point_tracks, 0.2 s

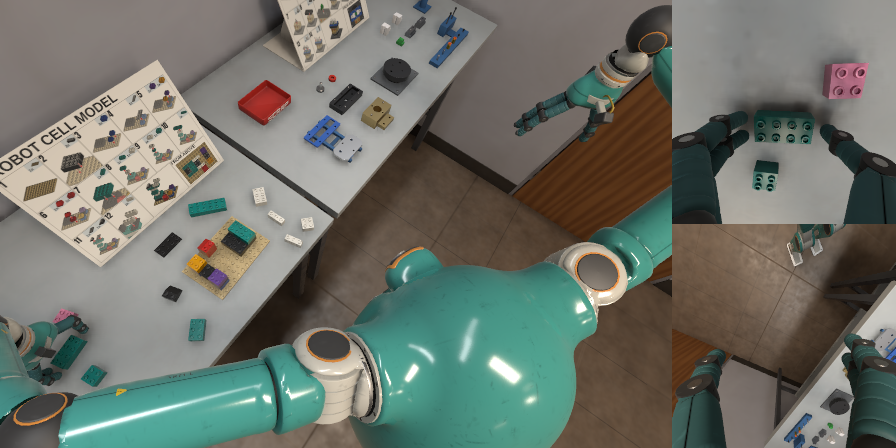R 474 -202 755, -12 43 90, -99 -13 -7, 126, tips 0 -75 146, 12 74 147, -12 74 147. L -579 274 745, -11 43 90, 36 -82 44, 79, tips 0 49 145, 12 -47 146, -12 -47 146. Base. Camera 875, 12 -43 -89
0: (596.6, 87.5, 0.648)
1: (584.1, 135.1, 0.761)
2: (520.8, 125.3, 0.750)
3: (0.000, -0.075, 0.146)
4: (0.012, 0.074, 0.147)
5: (-0.012, 0.074, 0.147)
10: (27.0, 343.9, 0.637)
11: (81.0, 328.2, 0.766)
12: (48.7, 373.7, 0.723)
13: (0.000, 0.049, 0.145)
14: (0.012, -0.047, 0.146)
15: (-0.012, -0.047, 0.146)
base: (0.000, 0.000, 0.000)

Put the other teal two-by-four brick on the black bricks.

0: (596.7, 87.5, 0.648)
1: (584.1, 135.2, 0.761)
2: (520.9, 125.3, 0.750)
10: (27.5, 344.0, 0.639)
11: (80.4, 329.6, 0.767)
12: (50.1, 372.4, 0.726)
14: (0.012, -0.042, 0.146)
15: (-0.012, -0.041, 0.146)
